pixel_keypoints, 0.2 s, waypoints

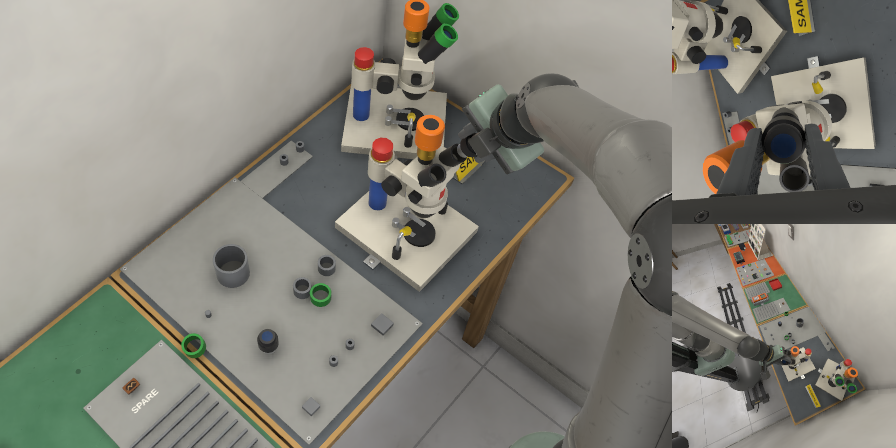R 208 -120 1092, -21 10 97, 57 82 5, 32. Base. Camera 1118, 1 -56 -83

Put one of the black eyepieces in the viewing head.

R671355504631373504639389503 B500500500
